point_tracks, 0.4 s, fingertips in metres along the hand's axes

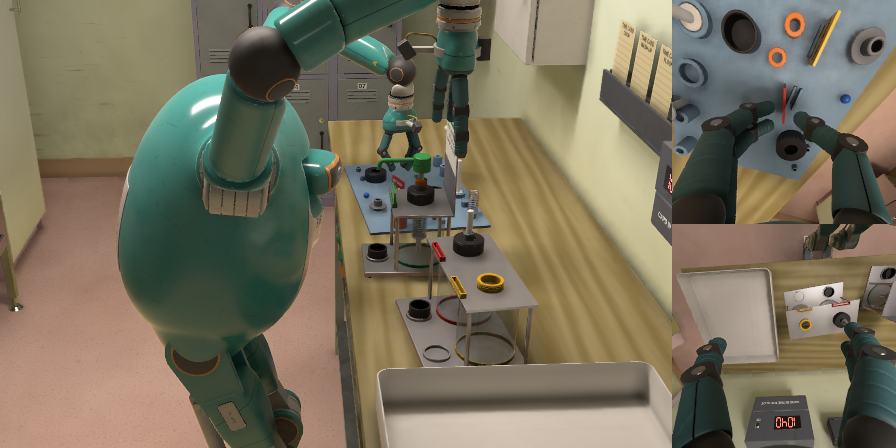R 168 -137 1256, 0 90 43, -4 -43 90, 126, tips 0 -75 146, 12 74 147, -12 74 147. L 155 -147 2141, 1 90 43, -89 20 -40, 20, tips 0 19 145, 12 -18 147, -12 -19 147. Base. Camera 868, 0 -90 -43
0: (456.2, 45.6, 1.205)
1: (460.0, 145.6, 1.191)
2: (443.7, 111.9, 1.322)
3 thumb: (0.000, -0.075, 0.146)
4 index: (0.012, 0.074, 0.147)
5 middle: (-0.012, 0.074, 0.147)
10: (399.3, 116.6, 2.089)
11: (391.0, 164.6, 2.132)
12: (405.2, 161.8, 2.149)
13 thumb: (0.000, 0.019, 0.145)
14 index: (0.012, -0.018, 0.147)
15 middle: (-0.012, -0.019, 0.147)
base: (0.000, 0.000, 0.000)

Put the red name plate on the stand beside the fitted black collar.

0: (456.1, 45.6, 1.204)
1: (459.9, 145.6, 1.190)
2: (443.6, 111.9, 1.322)
10: (398.9, 118.4, 2.092)
11: (391.0, 166.4, 2.135)
12: (405.2, 163.5, 2.152)
14 index: (0.012, -0.018, 0.146)
